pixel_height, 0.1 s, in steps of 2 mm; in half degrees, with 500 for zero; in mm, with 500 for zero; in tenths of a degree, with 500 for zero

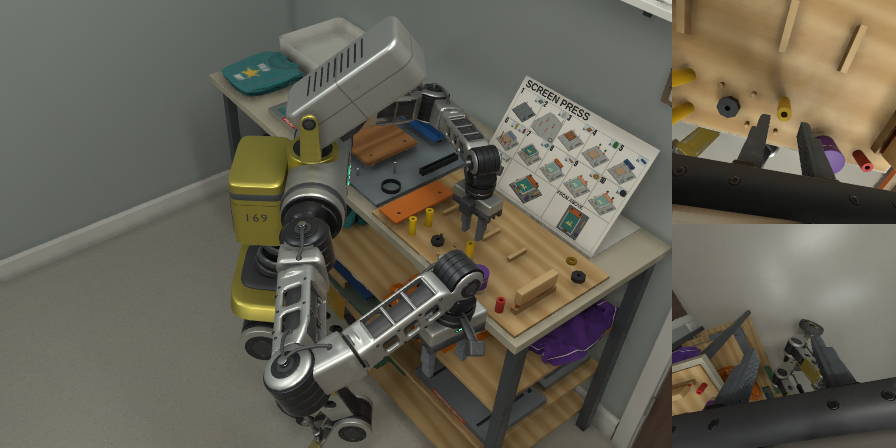R 179 995 767, 0 100 0, -87 0 -50, 60. L 315 1151 1267, 0 100 0, 63 0 -78, 32. Base. Camera 2051, 0 66 75, 100 1 0

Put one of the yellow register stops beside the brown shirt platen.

R444360528 L471232448500500500500 B500500500
